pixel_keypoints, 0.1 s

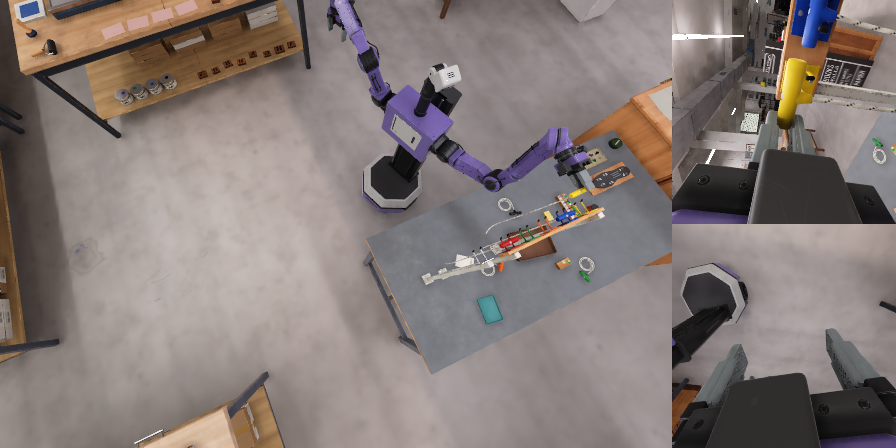R 6 -1032 1514, 1 27 96, -69 -70 20, 94. L 913 -133 1023, 40 90 -15, -3 18 98, 16. Base. Camera 1635, -1 -27 -96

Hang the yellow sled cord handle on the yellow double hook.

R500182500 L731405498746449490751446506 B500500500
